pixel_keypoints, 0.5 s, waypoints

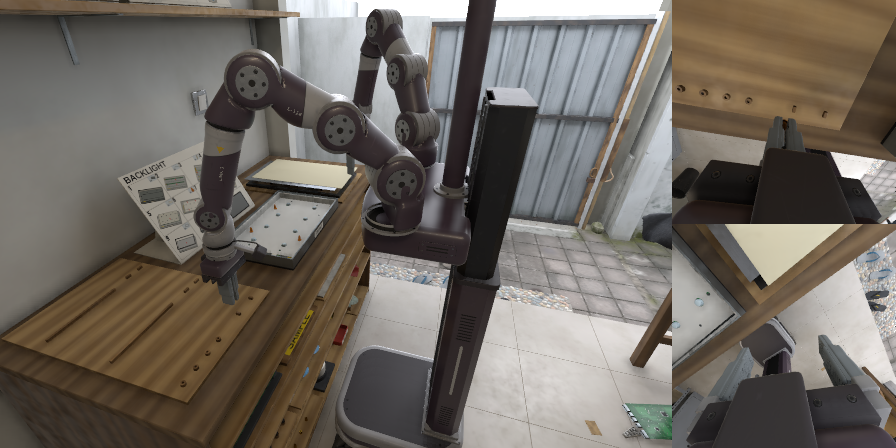R 91 -216 1353, 1 87 49, 68 -37 63, 94. L -247 170 823, 1 87 49, 31 -47 83, 7. Base. Camera 637, -1 -87 -50

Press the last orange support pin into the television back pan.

R523369501 L430479687436532670433537680 B500500500
